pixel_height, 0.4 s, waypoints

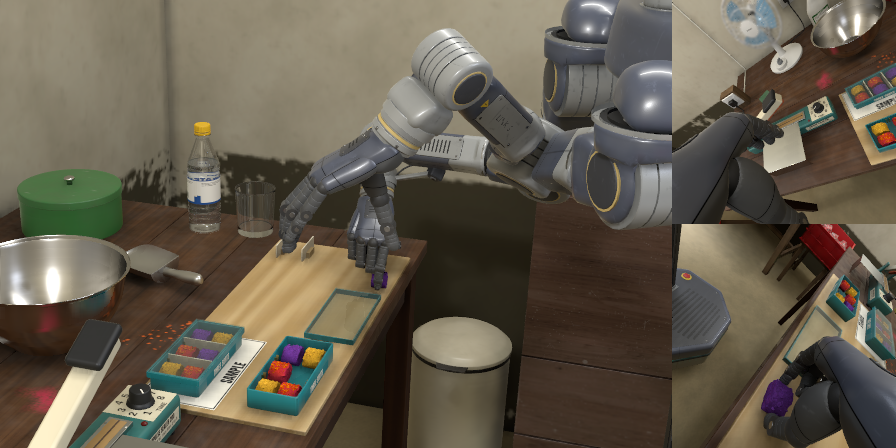R 92 768 1673, 0 100 0, -14 1 -99, 21, tips 15 21 125, 15 71 126, 7 43 74, -9 40 66, -21 39 60. L 17 468 1122, 0 100 0, 100 0 -7, 96, tips 15 12 123, 21 -106 124, 4 -106 125, -13 -107 122, -28 -104 102. Camera 793, 1 37 93, 100 -2 0

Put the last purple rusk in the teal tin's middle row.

R378274027500500500484t501511497i501488497m500500496r499500496l501501496 L341237326500500500500
